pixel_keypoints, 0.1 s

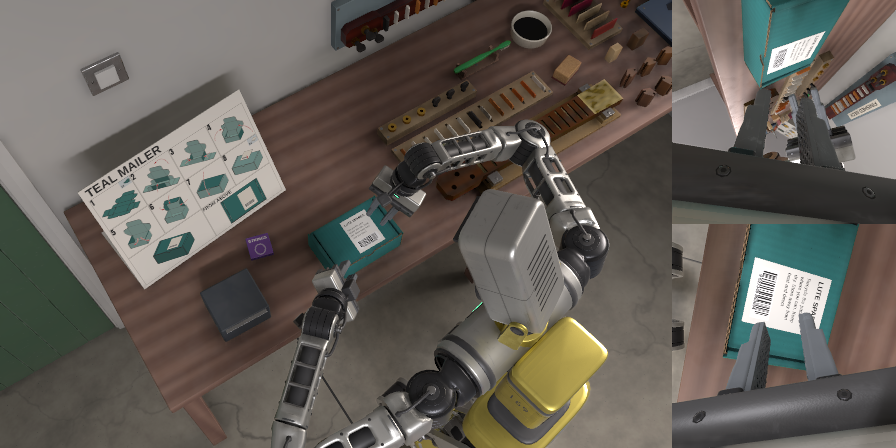R 96 -20 1691, -40 53 75, -82 -57 -4, 27. L 26 103 1598, 27 -43 86, -43 -86 -29, 24. Base. Camera 1638, 1 -44 -90

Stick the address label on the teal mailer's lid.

R573415496559472497537450496 L496613500 B500500500
